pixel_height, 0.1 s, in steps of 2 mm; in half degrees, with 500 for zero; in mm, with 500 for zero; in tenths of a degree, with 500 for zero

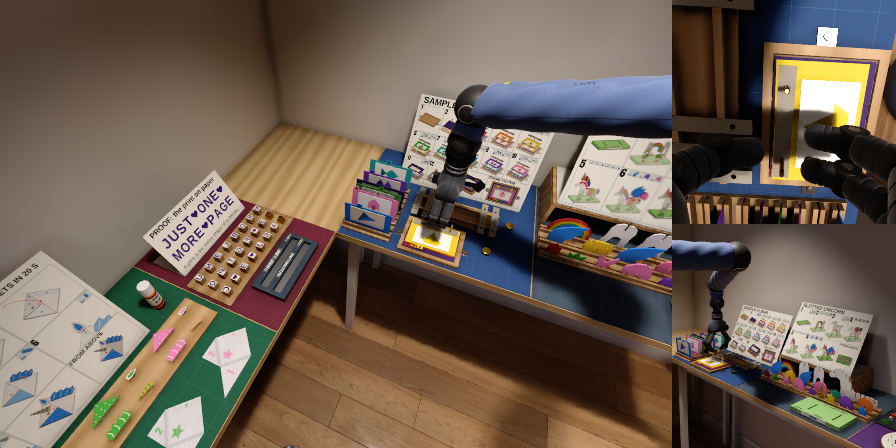R 312 727 668, 1 100 0, -41 0 -91, 30, tips 0 -27 158, 15 25 160, -15 25 160. Base. Camera 1588, 0 75 66, 100 0 0

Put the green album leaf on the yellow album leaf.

R439215431500500500504t500496504i500504504m500504504
